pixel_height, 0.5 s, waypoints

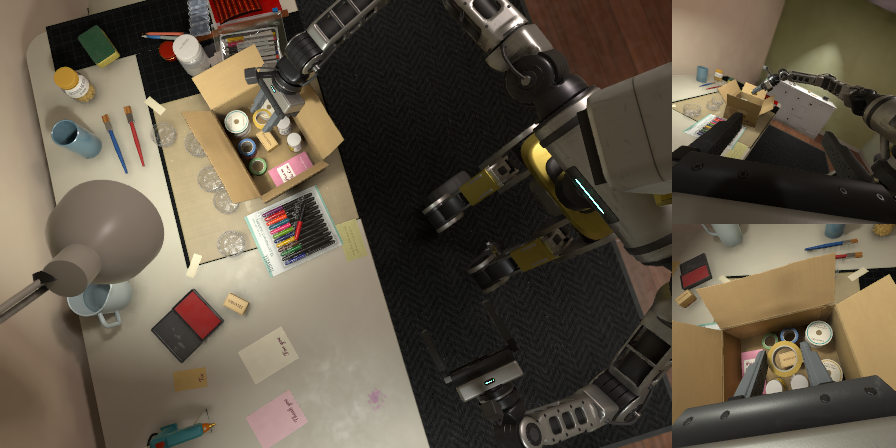R -176 971 383, -53 79 -32, -52 0 86, 45. L 213 807 -65, -44 7 89, 88 -19 45, 110. Camera 1134, -1 99 14, 100 1 0

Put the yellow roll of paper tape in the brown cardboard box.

R262126112500501500494 L457321328
